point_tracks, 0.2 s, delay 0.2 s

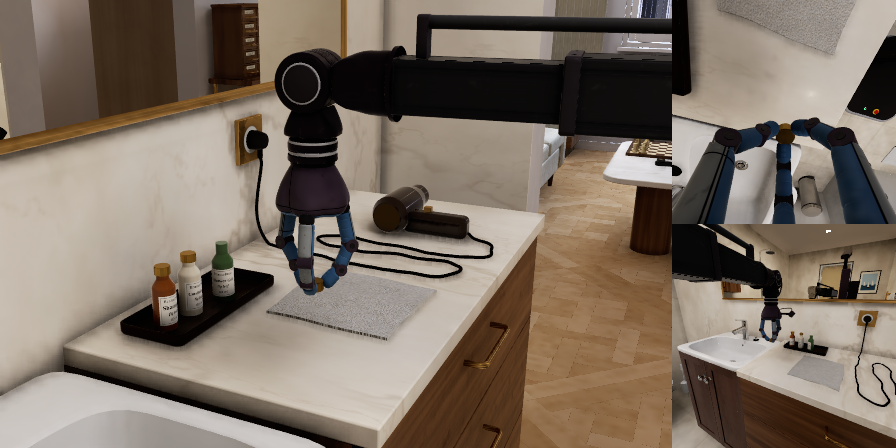R -28 69 958, 0 95 30, 77 19 -61, 18, tips 0 -15 146, 16 9 146, -16 9 146. Camera 476, 0 -95 -30
0: (311.9, 184.9, 0.922)
1: (301.1, 274.1, 0.969)
2: (323.9, 281.3, 0.946)
3: (0.000, -0.015, 0.146)
4: (0.016, 0.009, 0.146)
5: (-0.016, 0.009, 0.146)

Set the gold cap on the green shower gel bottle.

0: (312.3, 182.7, 0.923)
1: (302.6, 272.3, 0.968)
2: (316.3, 277.3, 0.954)
3: (0.000, -0.006, 0.142)
4: (0.004, 0.003, 0.140)
5: (-0.004, 0.003, 0.140)
